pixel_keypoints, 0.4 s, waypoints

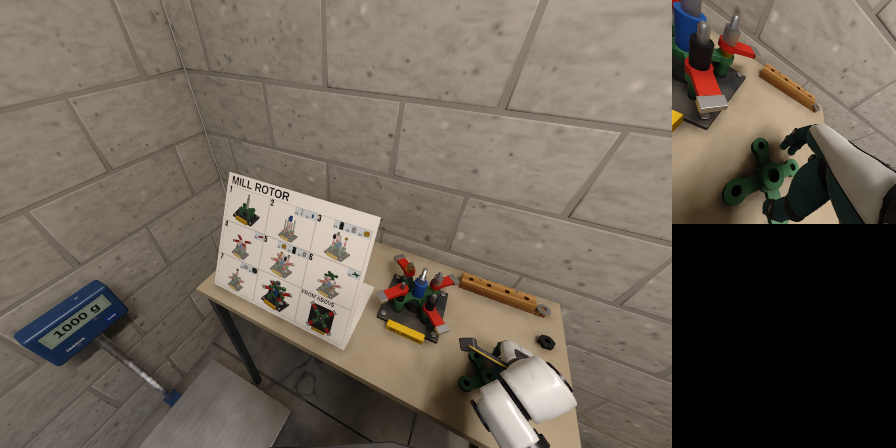R 360 337 596, 0 76 65, 62 -51 59, 71, tips 15 4 124, 24 90 126, 6 90 125, -10 40 66, -21 39 59. Base. Camera 696, 0 -76 -65

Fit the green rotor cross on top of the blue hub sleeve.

R676690522649747525659703513t500505500i500496500m500495500r500500500l500500500 B500500500
